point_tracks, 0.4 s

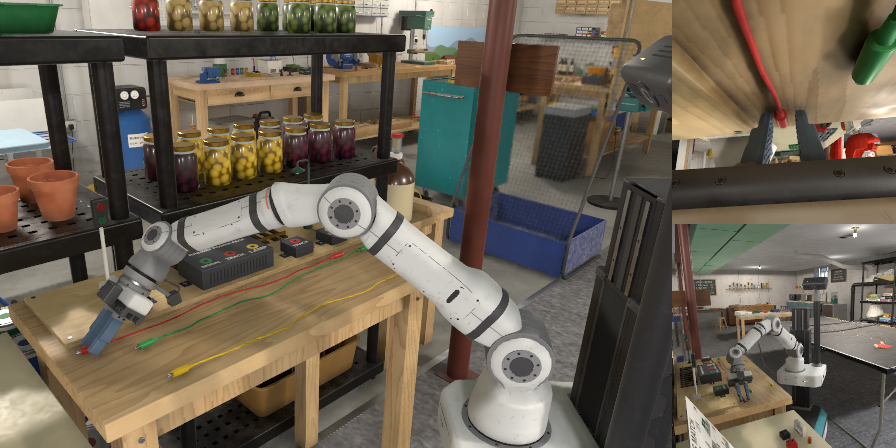R -448 221 1014, -53 82 -21, 68 27 -68, 22. Base. Camera 592, 3 -93 -35
0: (131.6, 287.7, 1.039)
1: (87.5, 338.0, 1.028)
2: (96.3, 347.6, 0.999)
base: (0.000, 0.000, 0.000)

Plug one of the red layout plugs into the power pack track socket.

0: (131.5, 287.9, 1.039)
1: (89.6, 340.6, 1.020)
2: (93.8, 345.2, 1.006)
